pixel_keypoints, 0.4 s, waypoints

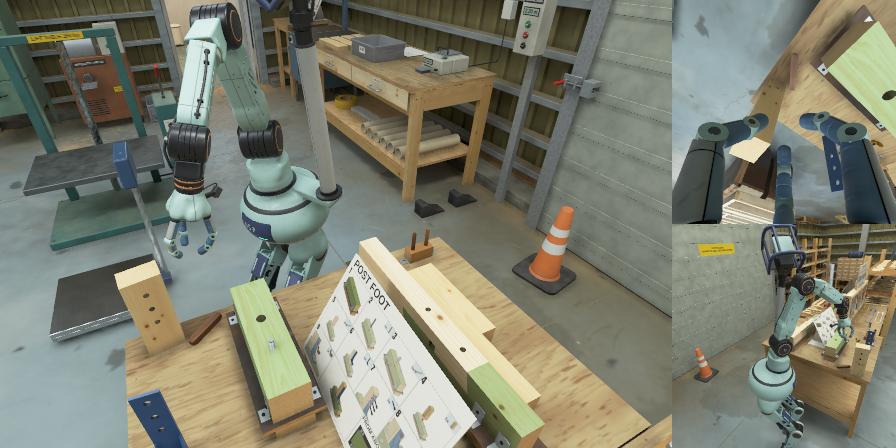R -343 54 914, -19 87 46, 56 48 -68, 42, tips 0 -29 147, 25 14 146, -25 15 146. Base. Camera 845, -2 -81 -58

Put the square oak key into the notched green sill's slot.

R362500581350557557369575574t500500501i500501501m500500500
